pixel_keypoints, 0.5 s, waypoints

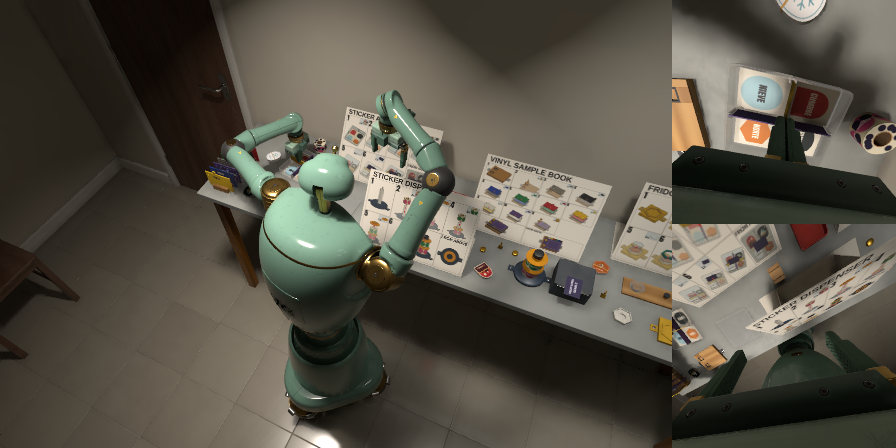R 178 -230 1534, 7 62 78, 72 51 -47, 110. L -163 -292 2037, 5 62 79, 61 -65 46, 1. Base. Camera 1455, -7 -62 -78

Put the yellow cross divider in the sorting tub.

R552356500 L460374505463404503462406506 B500500500
